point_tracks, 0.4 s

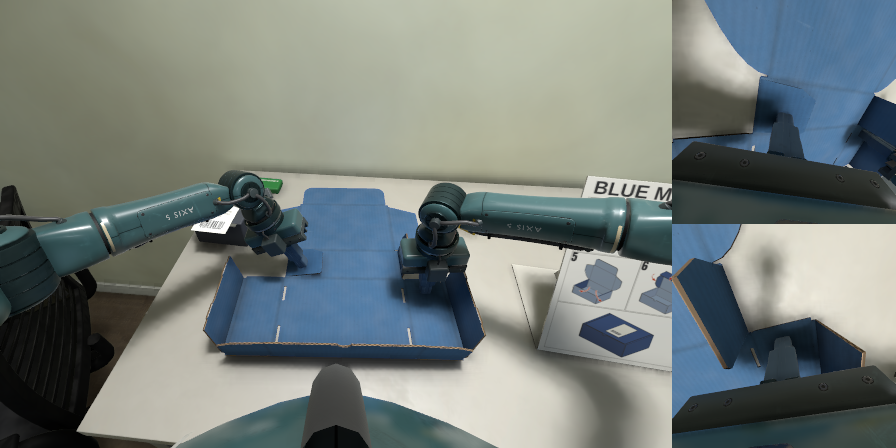R 179 125 616, 7 72 69, 100 -4 -6, 0. L -74 79 653, 42 66 63, 91 -28 -31, 0. Base. Head 0 44. Camera 533, 0 -72 -69
0: (433.5, 245.4, 0.532)
1: (419.3, 285.5, 0.616)
2: (429.5, 285.3, 0.615)
10: (268.8, 222.7, 0.578)
11: (304.2, 258.8, 0.650)
12: (296.0, 261.2, 0.656)
base: (0.000, 0.000, 0.000)
head: (0.001, 0.769)

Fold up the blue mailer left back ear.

0: (450.0, 220.6, 0.477)
1: (420.3, 267.9, 0.563)
2: (450.5, 268.4, 0.559)
10: (257.7, 198.2, 0.531)
11: (287.3, 244.1, 0.611)
12: (260.8, 245.3, 0.616)
